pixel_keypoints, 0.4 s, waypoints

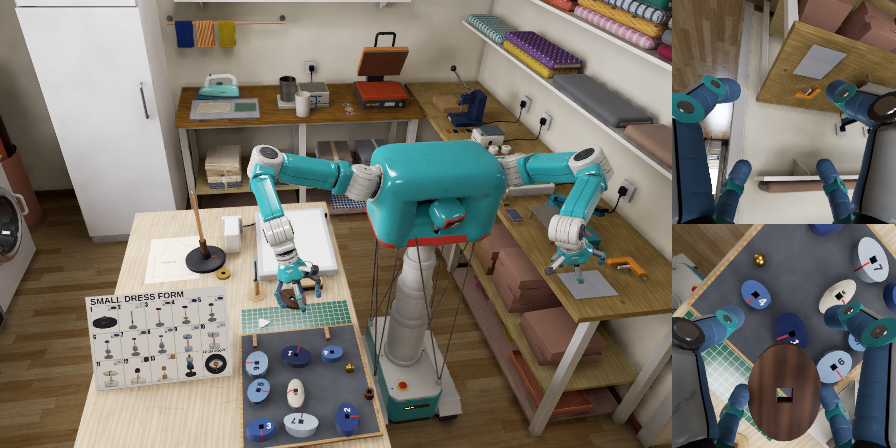R -96 208 1378, 25 88 39, -96 29 -3, 84, tips 0 -47 124, 47 0 123, 0 51 123, -50 0 123. L 677 108 1376, 52 44 74, -85 13 52, 84, tips 0 48 123, 49 0 123, 0 -49 123, -49 0 123. Base. Camera 1257, 4 -80 -60

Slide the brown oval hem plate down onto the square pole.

R426510511453565500422571513t500500500i500500500m500473496r524500497 L734530500719559501764554499i500500500m500500500r500500500 B500500499
